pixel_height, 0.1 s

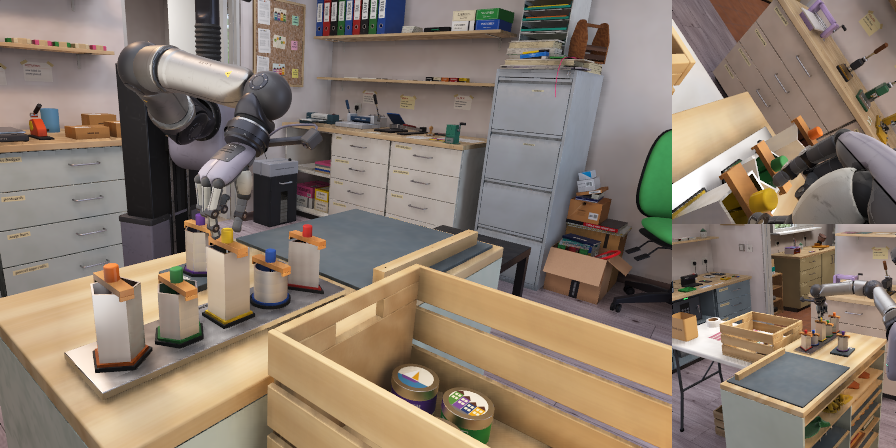R -140 193 610, -1 100 -1, -52 -2 -85, 16, tips 13 19 104, 13 59 106, 6 36 60, -8 35 53. Base. Camera 340, 1 28 96, 100 -5 0

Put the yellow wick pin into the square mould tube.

R225219157500500500501t500500500m500500502r500499503 B500500500
